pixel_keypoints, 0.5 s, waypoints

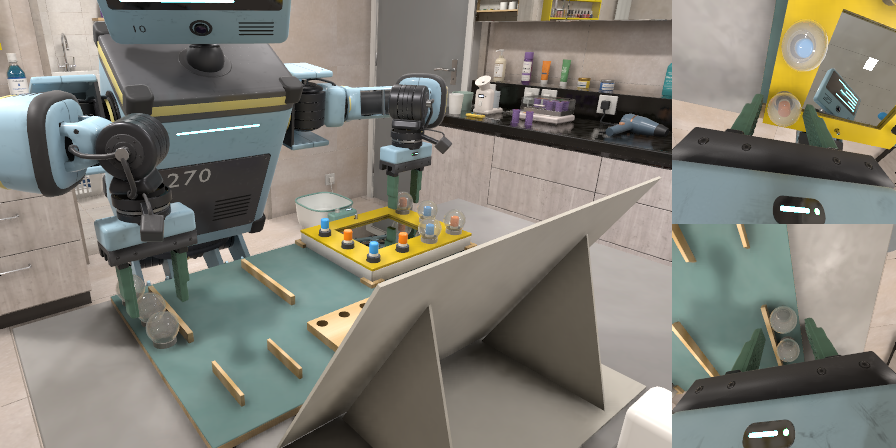R -240 101 671, 0 93 36, -77 23 -59, 57. L 147 -52 1085, 0 93 36, -78 23 -59, 57. Base. Camera 420, 0 -93 -37

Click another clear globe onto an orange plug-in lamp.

R309485500 L571352478 B500500500
